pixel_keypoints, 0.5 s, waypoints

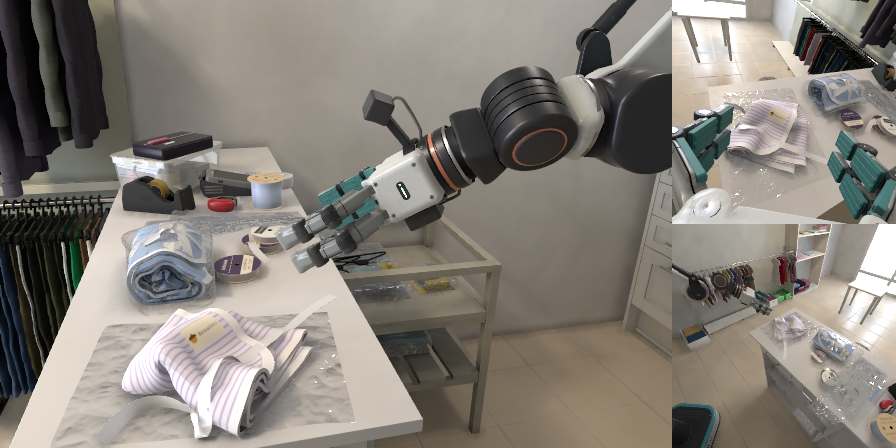R -28 7 604, -81 41 43, 30 -34 89, 117. Camera 429, 1 -93 -36

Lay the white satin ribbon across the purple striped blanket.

done
